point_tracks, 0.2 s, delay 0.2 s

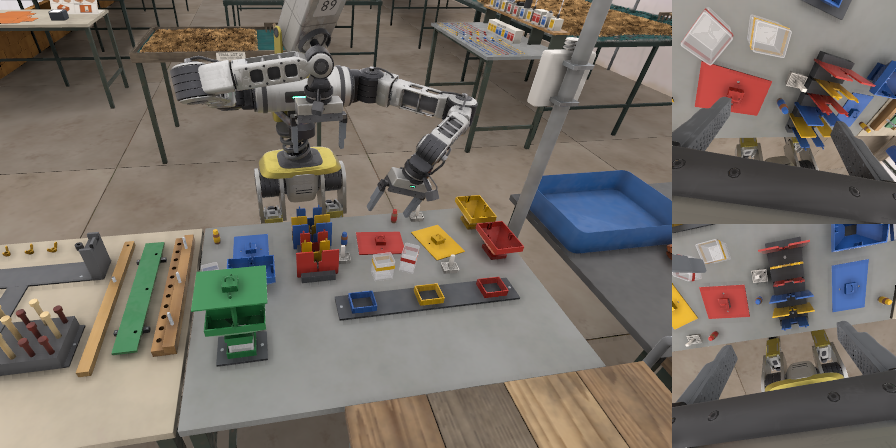R -45 -206 1043, -3 79 61, -97 12 -20, 110. L 147 -41 1102, -41 68 61, -89 -14 -44, 110. Base. Camera 1651, 3 -79 -61
0: (317.8, 99.1, 0.969)
1: (341.9, 142.2, 1.056)
2: (293.0, 146.2, 1.030)
10: (411.4, 175.4, 1.028)
11: (368.4, 204.3, 1.073)
12: (407.5, 211.7, 1.130)
base: (0.000, 0.000, 0.000)

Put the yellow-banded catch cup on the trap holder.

0: (317.8, 99.1, 0.969)
1: (341.9, 142.1, 1.056)
2: (293.0, 146.2, 1.030)
10: (397.9, 182.1, 1.011)
11: (362.8, 218.0, 1.069)
12: (406.9, 217.9, 1.106)
